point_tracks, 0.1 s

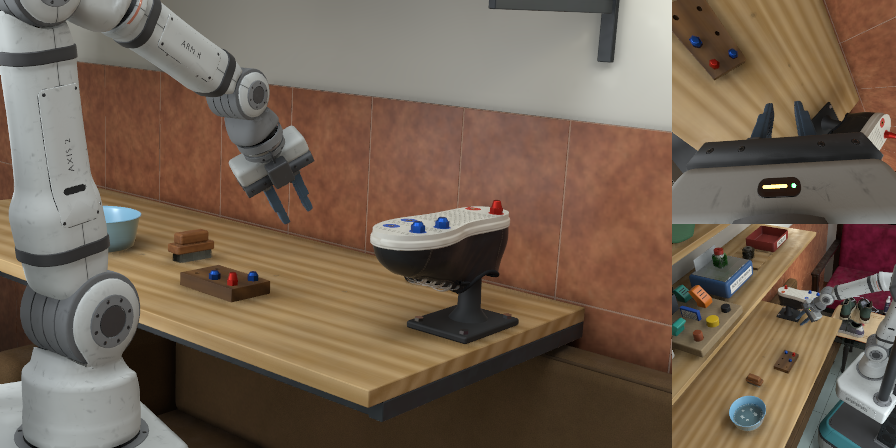R -64 -24 1585, 33 71 63, 86 -50 12, 29. Base. Camera 478, 4 -98 -21
0: (264.2, 147.9, 1.510)
1: (279.3, 215.4, 1.582)
2: (307.1, 199.3, 1.588)
base: (0.000, 0.000, 0.000)

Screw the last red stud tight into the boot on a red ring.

0: (253.5, 153.2, 1.528)
1: (266.8, 221.0, 1.598)
2: (292.5, 203.5, 1.611)
base: (0.000, 0.000, -0.001)
